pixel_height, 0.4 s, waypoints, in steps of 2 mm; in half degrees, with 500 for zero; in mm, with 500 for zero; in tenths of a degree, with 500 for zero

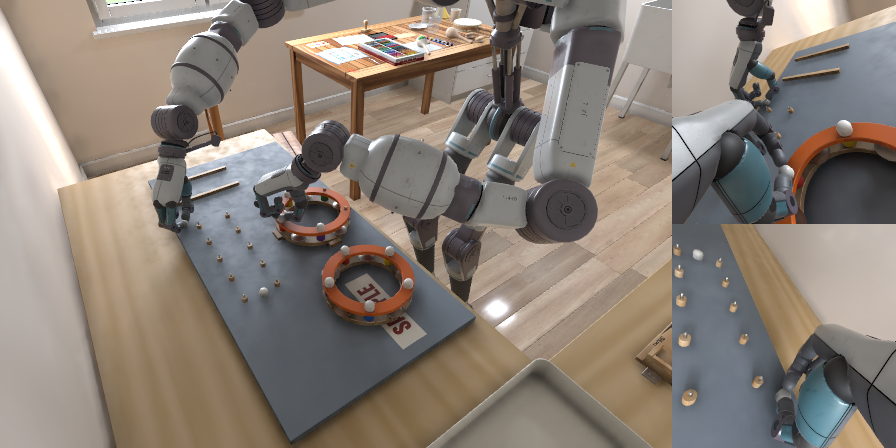R -394 648 770, -1 100 -2, -18 -2 -98, 3, tips 24 41 133, 27 73 135, 9 55 92. L -137 604 733, -3 100 0, 98 2 -18, 3, tips 24 -40 134, 28 -71 136, 9 -56 78. Base. Camera 1428, -1 64 76, 100 1 0

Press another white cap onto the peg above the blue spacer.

R182224390500500500497t501505498i501494498m500500495 L280220411500501500497t500498499i500501499m500500500 B500500500
